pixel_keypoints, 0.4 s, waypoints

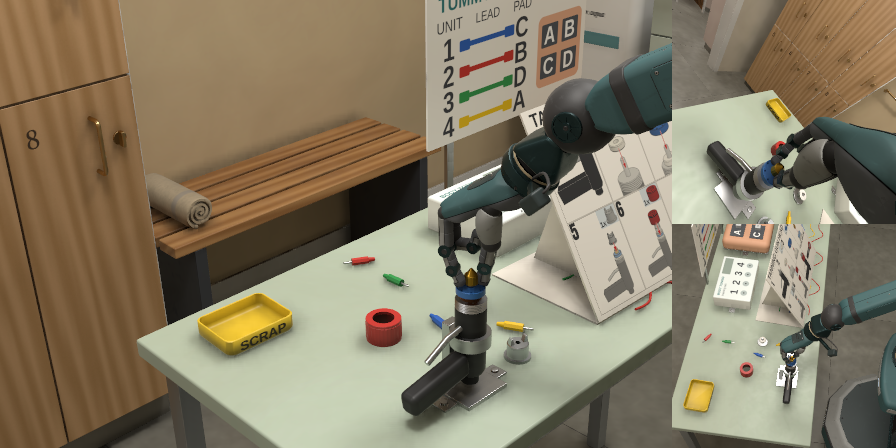R 156 58 1098, 5 90 44, -81 -22 54, 0, tips 7 37 126, 24 57 126, 6 44 70. Camera 704, -5 -90 -44

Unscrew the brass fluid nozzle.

R635431500644578498623568502t506494500i494507500m500500500
